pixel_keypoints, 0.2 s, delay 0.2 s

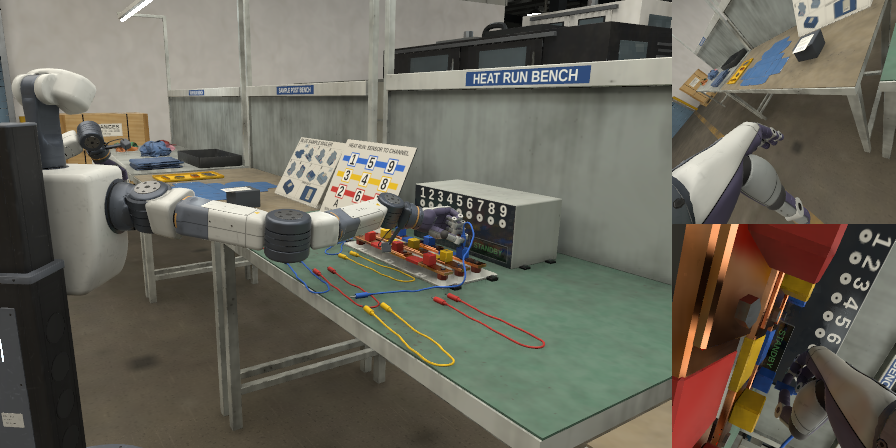R 335 43 1338, 82 44 -36, 48 -21 85, 0, tips 16 38 105, 18 57 107, 6 45 63, -10 43 56, -22 42 51. L -723 -103 1743, 0 97 23, -9 23 -97, 96, tips 15 12 123, 21 -106 124, 4 -106 125, -13 -107 122, -28 -104 102. Base. Camera 1252, 0 -97 -23

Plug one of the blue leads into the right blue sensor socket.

R587500495628531498630528504t505522485i505478484m500500500r500500500l500500500 L279398500274457500291448500 B500500500
